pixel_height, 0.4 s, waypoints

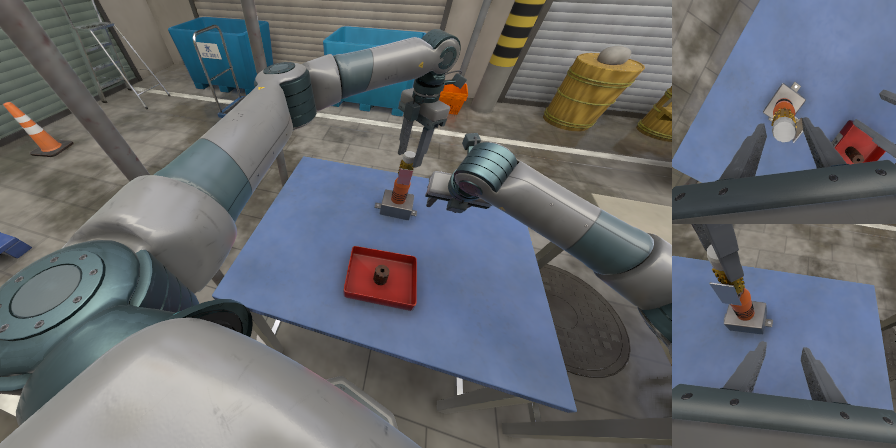R 287 467 460, 17 84 52, 95 0 -31, 58. L 217 421 615, 0 100 0, 45 0 -89, 60. Base. Camera 649, 0 76 64, 100 0 0

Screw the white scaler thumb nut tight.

R442204182500500500500 L411143277508500494500 B500500500
